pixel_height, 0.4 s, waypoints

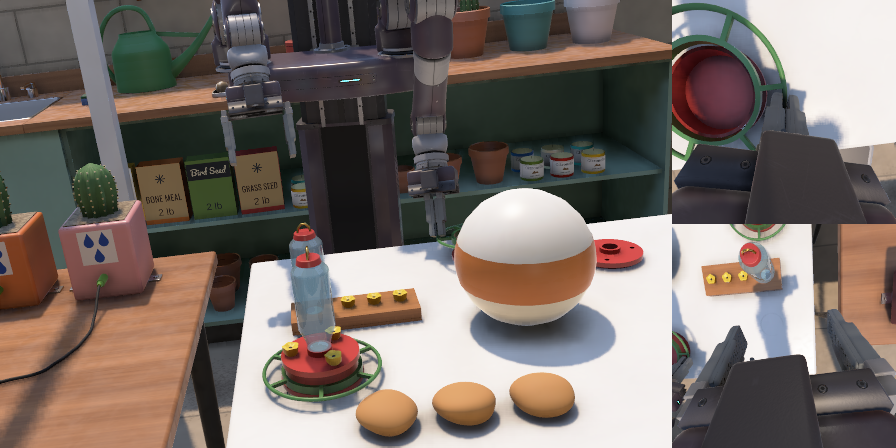R -166 338 1315, 7 90 -44, -99 0 -15, 94. L 144 562 1435, -3 88 -48, -96 11 26, 6. Camera 616, -4 34 94, 99 11 0

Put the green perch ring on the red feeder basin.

R262153278 L437232048503500501494
